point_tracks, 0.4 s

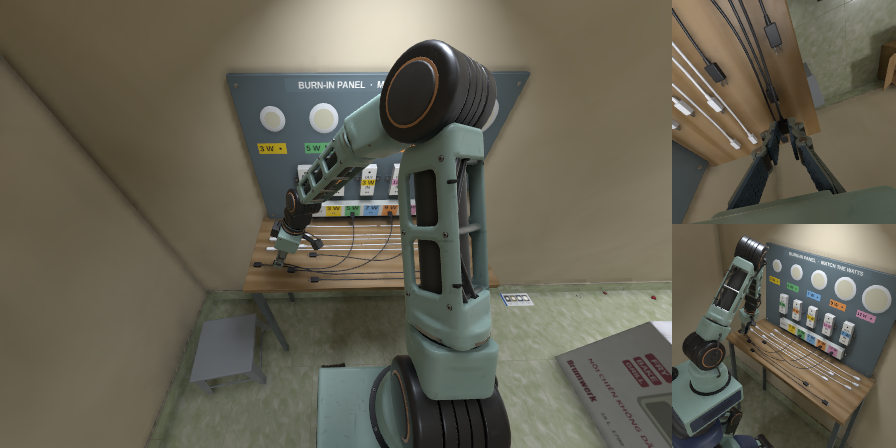R -183 117 730, -38 61 70, -10 72 -69, 16. Base. Camera 684, 0 -69 -72
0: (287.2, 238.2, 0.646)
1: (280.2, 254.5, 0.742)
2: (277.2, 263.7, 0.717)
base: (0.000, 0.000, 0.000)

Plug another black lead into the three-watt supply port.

0: (295.2, 227.3, 0.631)
1: (289.7, 243.5, 0.732)
2: (285.1, 249.9, 0.714)
